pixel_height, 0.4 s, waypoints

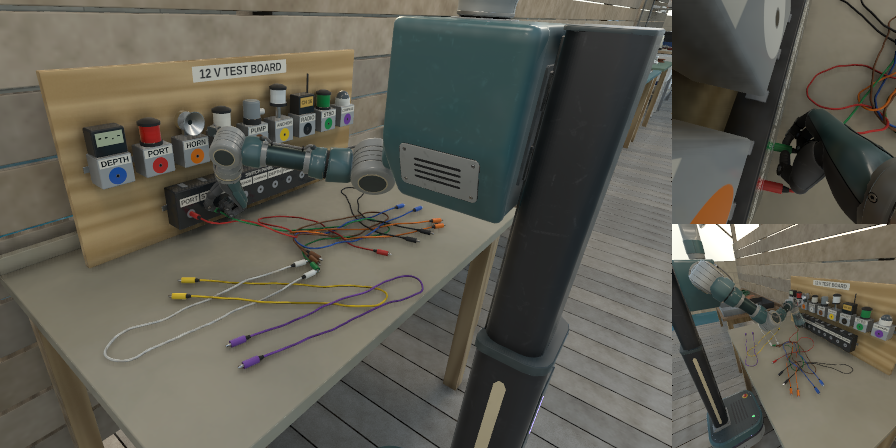R -289 490 985, -64 77 0, 61 51 61, 0, tips 15 38 106, 18 58 108, 6 46 62, -10 44 55, -22 42 50. Base. Camera 557, 2 46 89, 100 -5 0

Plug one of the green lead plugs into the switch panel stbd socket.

R210208072500500501500t508529475i508469473m500500500r500500500l500500500 B500500500
